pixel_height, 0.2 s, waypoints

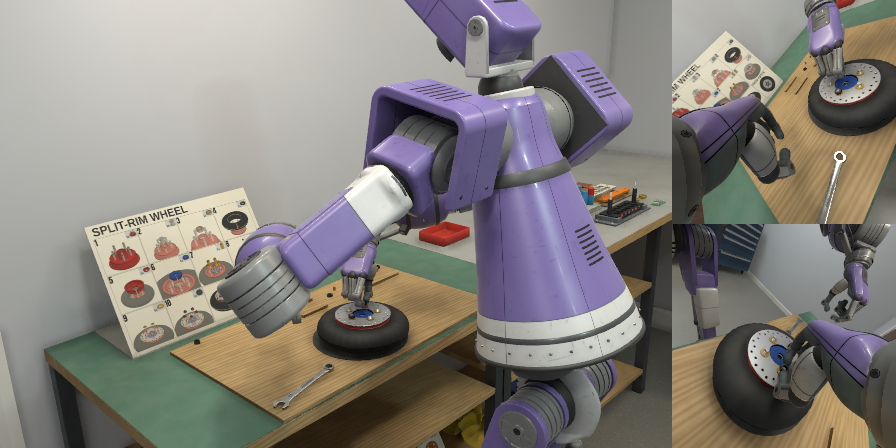R 29 642 1382, -3 99 -14, -37 -14 -92, 6, tips 17 32 106, 18 62 108, 6 44 74, -10 40 66. L -110 587 1217, 0 100 0, 24 0 -97, 9, tips 17 -30 106, 18 -64 108, 6 -43 74, -10 -40 66. Base. Camera 709, -1 31 95, 100 5 0

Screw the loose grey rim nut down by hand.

R362306067501445507501t500500500i500500500m500500500r500500500 L293318122500500500499t500500500i501500500m500500500r500500500 B500500500
